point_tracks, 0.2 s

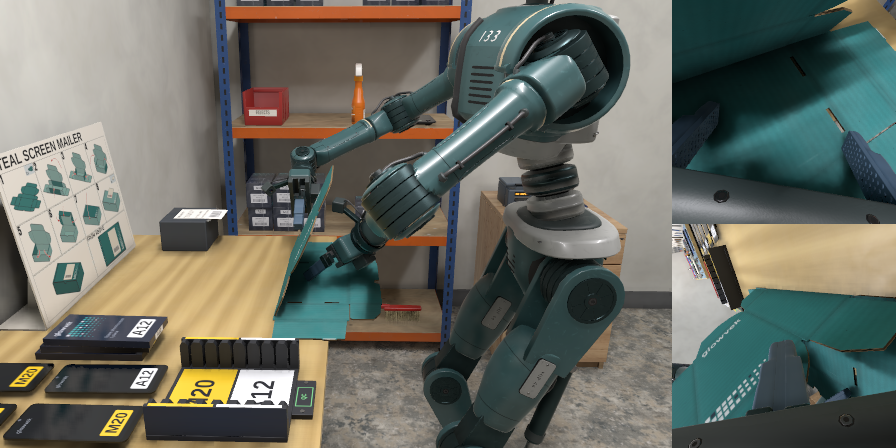R -83 -2 1265, -1 72 -69, 2 69 72, 0. L -14 89 1216, -56 47 68, 66 -24 71, 110. Base. Camera 1252, 0 -95 -30
0: (300.4, 185.3, 1.347)
1: (297.0, 219.1, 1.257)
2: (297.7, 225.3, 1.272)
10: (361.8, 239.3, 1.134)
11: (348.1, 256.4, 1.262)
12: (307.1, 274.5, 1.170)
base: (0.000, 0.000, 0.000)

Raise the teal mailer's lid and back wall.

0: (285.5, 182.4, 1.359)
1: (281.3, 218.4, 1.275)
2: (282.2, 224.1, 1.290)
10: (361.1, 243.3, 1.135)
11: (348.8, 259.8, 1.263)
12: (308.2, 280.4, 1.172)
